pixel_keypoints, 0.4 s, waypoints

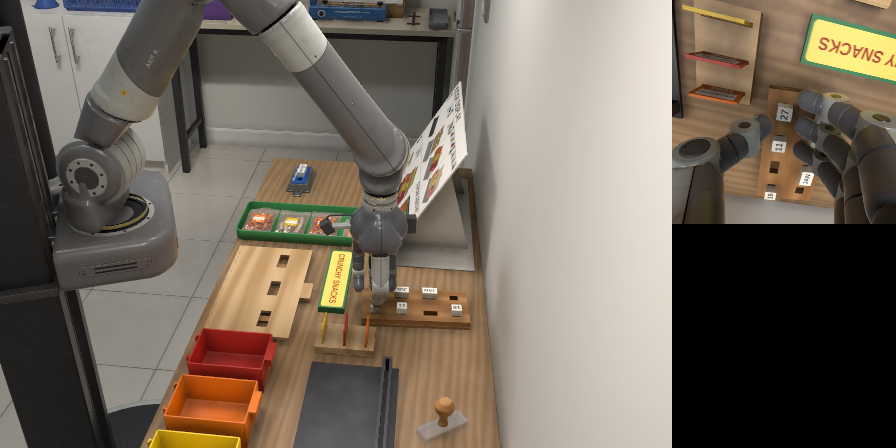R 74 118 1270, 0 86 51, -4 -51 86, 22, tips 0 -24 176, 30 22 178, 0 22 178, -30 22 178. Camera 1603, 0 -86 -51

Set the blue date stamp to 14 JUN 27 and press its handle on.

R540531512539624509537601513t500500500i500500500m500500500r500500500
